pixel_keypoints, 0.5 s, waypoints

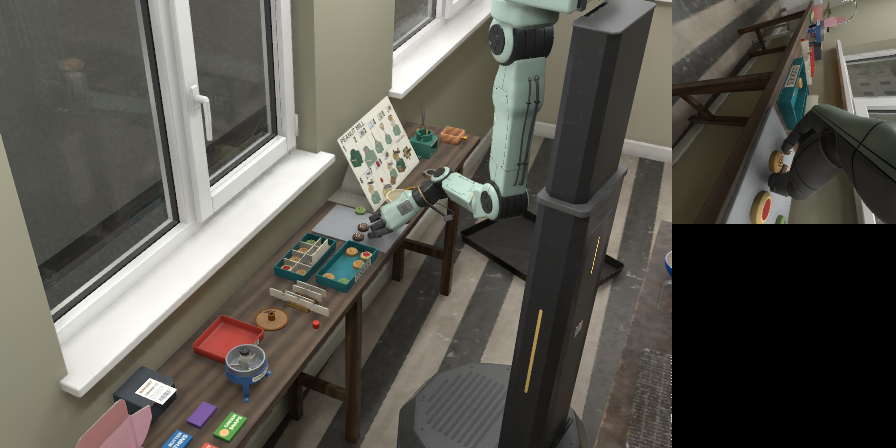R 130 19 2307, -50 33 80, -69 41 -60, 25, tips 20 25 148, 19 87 150, 8 52 87, -13 48 77. Camera 1321, -1 -83 -55

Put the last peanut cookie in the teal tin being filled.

R554466498545497495536504498t500501500i500499500m500500502r500500502
